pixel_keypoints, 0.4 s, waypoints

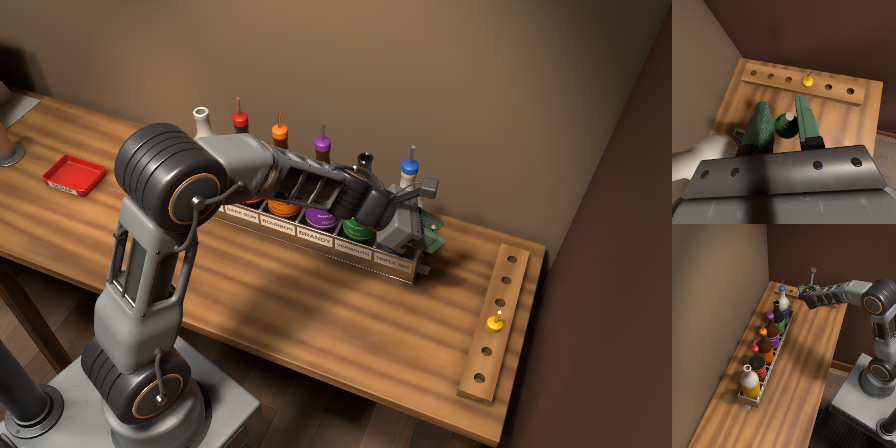R 165 19 1036, 83 38 42, -1 75 -66, 28. Camera 1844, 1 -66 -76

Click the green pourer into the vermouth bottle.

R500418484553436496559457504
